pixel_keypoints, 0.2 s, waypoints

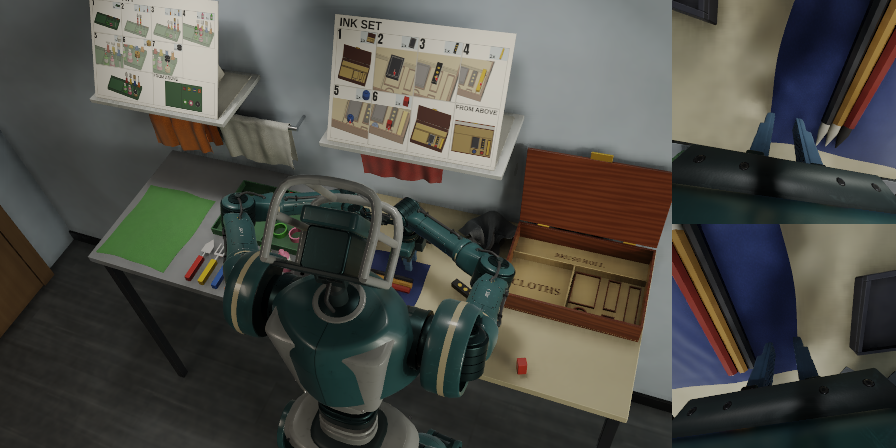R 208 105 1862, 15 65 75, 40 -73 56, 26. L 71 70 1919, 15 65 75, -39 73 -56, 27. Base. Camera 1512, -15 -65 -75

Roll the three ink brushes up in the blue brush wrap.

R570516504 L519496504522546504528528504 B500500500
